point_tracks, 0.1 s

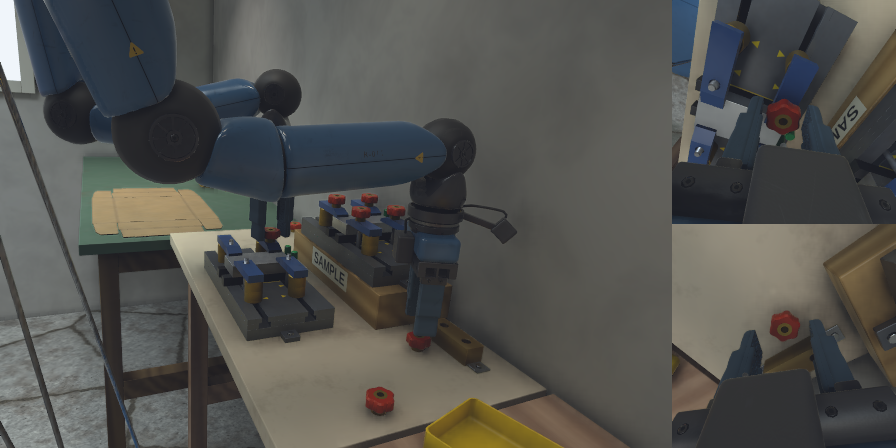R 114 124 650, -8 96 26, -4 -27 96, 48. L -110 11 818, -8 96 27, 78 -11 62, 39. Base. Camera 1046, 8 -96 -27
0: (431.9, 229.5, 0.618)
1: (425.4, 327.2, 0.617)
2: (414.9, 304.3, 0.682)
10: (273.3, 158.7, 0.786)
11: (284.7, 227.5, 0.836)
12: (254.4, 231.5, 0.799)
base: (0.000, 0.000, 0.000)

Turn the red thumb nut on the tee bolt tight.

10: (273.4, 158.8, 0.786)
11: (278.2, 226.1, 0.842)
12: (261.2, 233.2, 0.794)
